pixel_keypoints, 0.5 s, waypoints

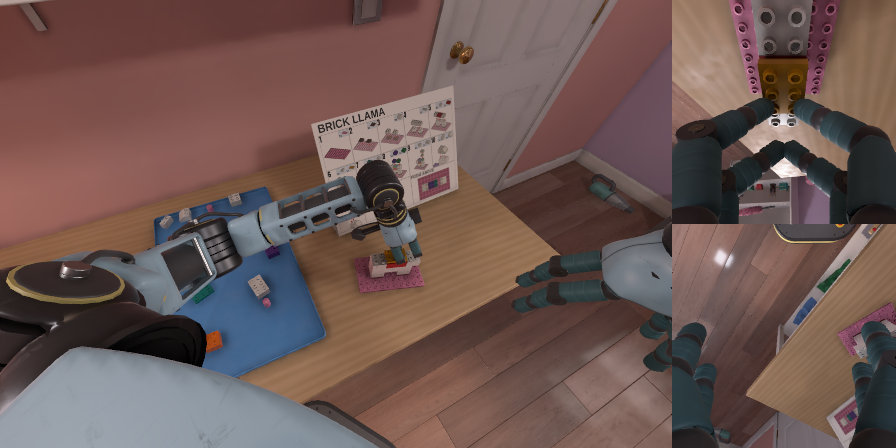R 288 106 326, 0 62 79, -88 -37 30, 112, tips 19 -66 131, 19 66 131, -19 66 131, -19 -66 131. L 161 57 644, 40 55 74, -10 -77 63, 13, tips 19 15 130, 19 -15 131, -19 -5 128, -19 6 128. Base. Camera 643, 0 -62 -79

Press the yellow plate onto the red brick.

R848557501817679500687598500i500500500m500500500 L558493501569531495572542508t500488496i500519492m500509496r500491495 B500500500
